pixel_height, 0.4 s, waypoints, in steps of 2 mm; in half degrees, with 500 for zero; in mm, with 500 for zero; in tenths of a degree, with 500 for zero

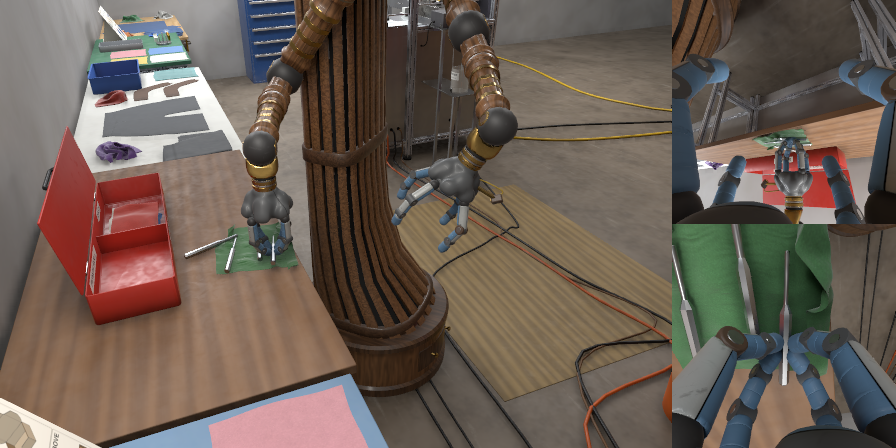R -192 719 1103, 0 100 0, 80 0 -60, 9, tips 0 -14 177, 16 4 177, 4 15 177, -13 -4 176. L 192 616 1057, -51 86 10, 45 37 -81, 160, tips 0 89 179, 90 0 179, 0 -90 179, -90 0 179. Base. Camera 1599, -2 51 86, 100 3 0

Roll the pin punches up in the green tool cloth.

R269242440500496500491t500507496i489496494m496488494r511504494 L422218492500500500499t500500500i501500499m500500500r500500499 B500500500
